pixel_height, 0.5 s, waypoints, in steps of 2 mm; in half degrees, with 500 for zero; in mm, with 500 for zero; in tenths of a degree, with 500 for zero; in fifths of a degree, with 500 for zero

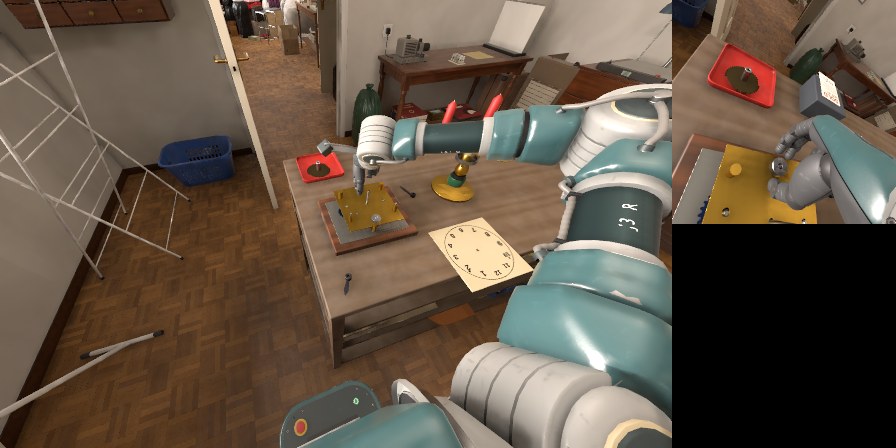R 66 423 497, 0 100 -1, 3 1 100, 33, tips 15 23 124, 24 71 126, 6 71 126, -10 40 66, -21 40 59. Base. Head -20 50. Camera 1356, 0 77 64, 100 0 0

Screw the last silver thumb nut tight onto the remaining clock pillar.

R358184466500421501483t500507500i500489500m500490500r500500500l500500500 B500500500
